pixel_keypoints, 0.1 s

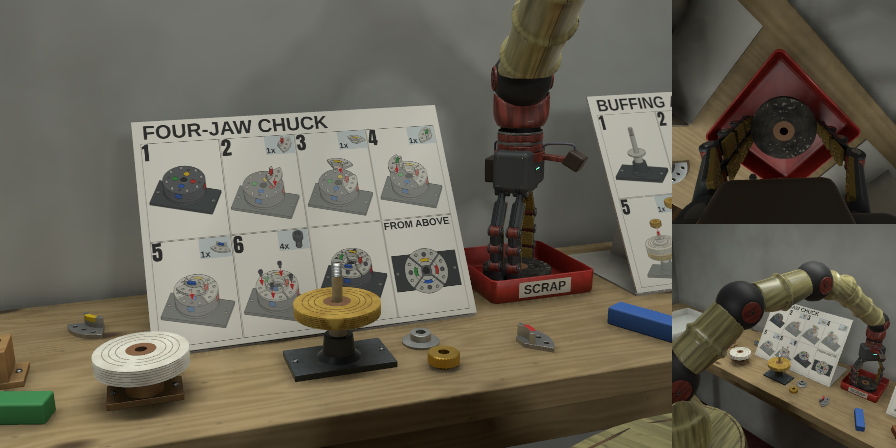R 270 62 1110, 4 96 26, 50 -24 83, 98. Camera 381, -3 -97 -26

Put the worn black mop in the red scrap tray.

R680448502665584496690547505
